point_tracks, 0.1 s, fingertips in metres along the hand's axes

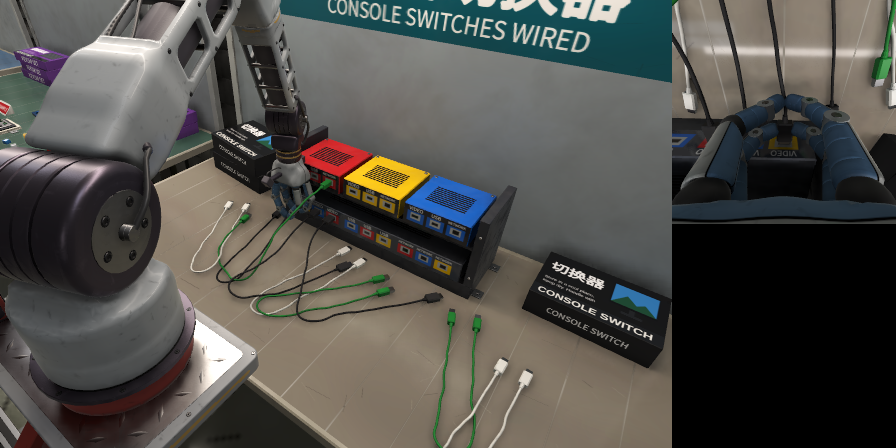R -111 -36 1075, 0 80 60, -83 -34 45, 0, tips 19 -6 147, 18 9 147, -18 15 146, -18 -14 144. Base. Camera 1481, 2 -80 -59
0: (289.0, 167.9, 1.003)
1: (295.0, 210.1, 1.070)
2: (288.9, 207.6, 1.079)
3 thumb: (0.019, -0.006, 0.147)
4 index: (0.018, 0.009, 0.147)
5 middle: (-0.018, 0.015, 0.146)
6 ring: (-0.018, -0.014, 0.144)
base: (0.000, 0.000, 0.000)

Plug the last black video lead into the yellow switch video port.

0: (289.5, 167.6, 1.004)
1: (295.5, 209.7, 1.072)
2: (289.4, 207.2, 1.081)
3 thumb: (0.019, 0.036, 0.113)
4 index: (0.018, -0.044, 0.096)
5 middle: (-0.018, -0.037, 0.102)
6 ring: (-0.018, 0.035, 0.105)
